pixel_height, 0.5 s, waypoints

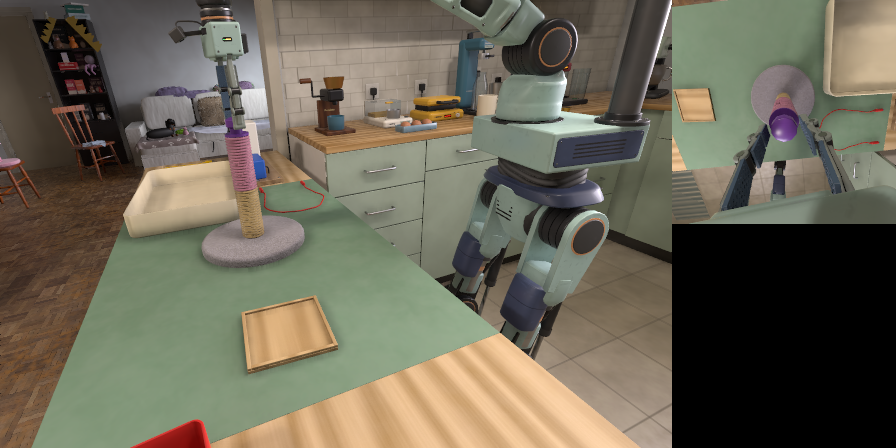R -234 94 812, 0 100 1, -51 -1 86, 54. Base. Camera 409, -2 41 91, 100 5 0

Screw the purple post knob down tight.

R233116316500375498500
